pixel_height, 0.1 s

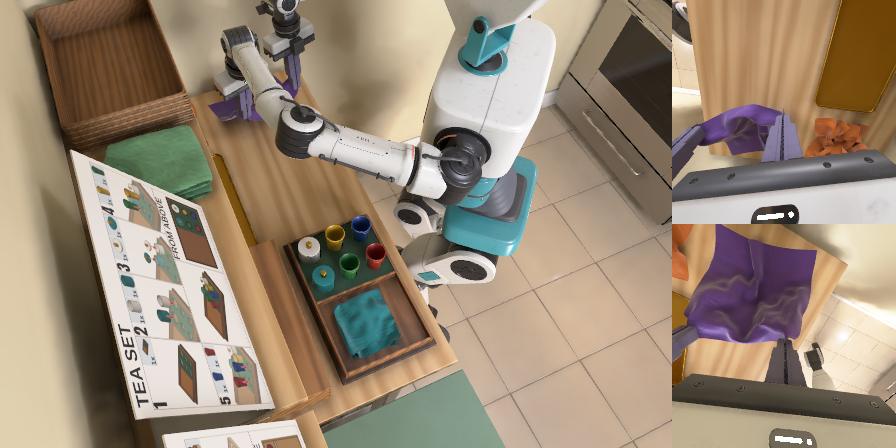R -85 1088 1059, 7 99 -8, 77 0 64, 2. L -212 1087 950, -7 99 9, -76 0 -65, 2. Base. Camera 1230, 2 87 49, 100 -3 0

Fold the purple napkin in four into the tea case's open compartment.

R296076162501490501498 L249109163498490498498 B500500500
